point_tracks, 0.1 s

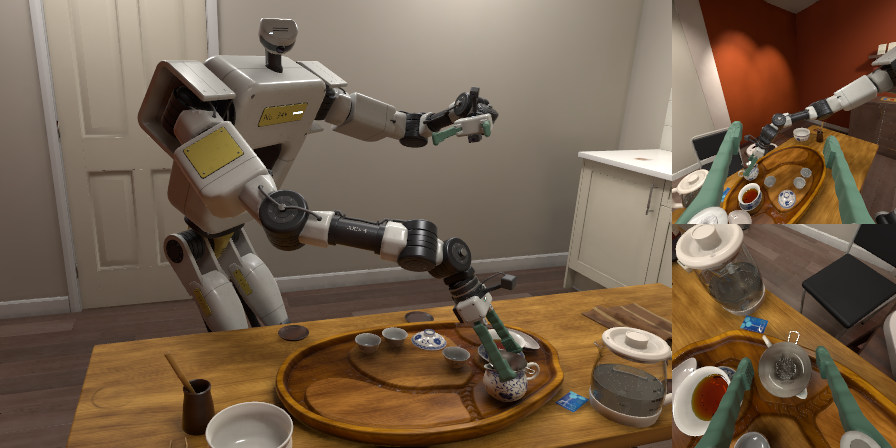R 361 284 1138, 52 85 2, -40 26 -88, 96. L 330 -237 1448, -45 32 -83, -86 9 50, 124. Camera 711, 2 -96 -30
0: (478.6, 310.3, 1.136)
1: (511.6, 346.5, 1.189)
2: (504.8, 373.5, 1.087)
10: (470.8, 125.7, 1.548)
11: (433.8, 138.0, 1.485)
12: (486.8, 128.8, 1.412)

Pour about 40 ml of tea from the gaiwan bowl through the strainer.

0: (478.3, 304.1, 1.132)
1: (511.4, 340.6, 1.185)
2: (504.8, 367.2, 1.083)
10: (470.8, 125.7, 1.548)
11: (433.8, 137.9, 1.485)
12: (486.8, 128.7, 1.412)
